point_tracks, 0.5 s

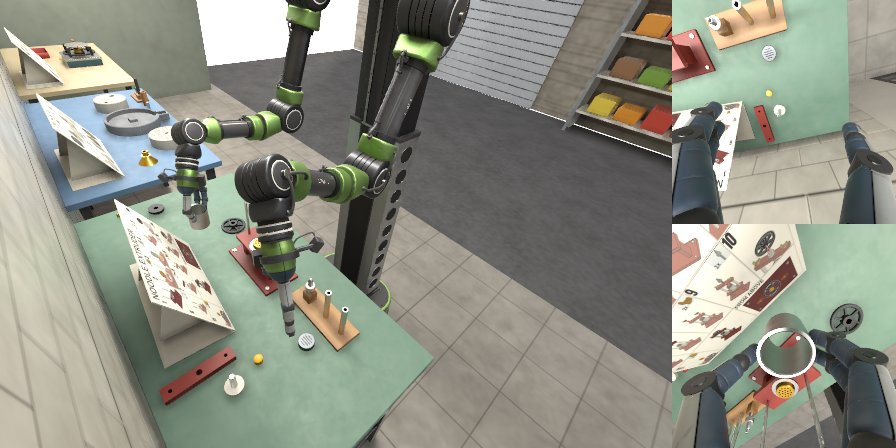R -430 -40 965, -9 75 66, -1 -66 75, 50, tips 0 -33 145, 12 34 147, -12 35 146. L -110 140 612, -9 75 65, 37 63 -68, 126, tips 0 75 145, 12 -74 147, -12 -74 147. Base. Camera 856, 9 -75 -65
0: (187.2, 177.3, 0.887)
1: (192.0, 217.5, 0.939)
2: (199.4, 203.2, 0.992)
3: (0.000, -0.033, 0.145)
4: (0.012, 0.034, 0.147)
5: (-0.012, 0.035, 0.146)
10: (277.0, 252.1, 0.534)
11: (289.1, 326.5, 0.562)
12: (270.1, 267.4, 0.661)
13: (0.000, 0.075, 0.145)
14: (0.012, -0.074, 0.147)
15: (-0.012, -0.074, 0.147)
base: (0.000, 0.000, 0.000)

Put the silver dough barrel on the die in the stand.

0: (224.8, 162.9, 0.842)
1: (228.5, 204.4, 0.899)
2: (233.2, 193.2, 0.941)
3: (0.000, -0.006, 0.137)
4: (0.012, 0.012, 0.142)
5: (-0.012, 0.013, 0.141)
10: (277.0, 251.9, 0.534)
11: (289.1, 326.3, 0.562)
12: (270.1, 267.3, 0.661)
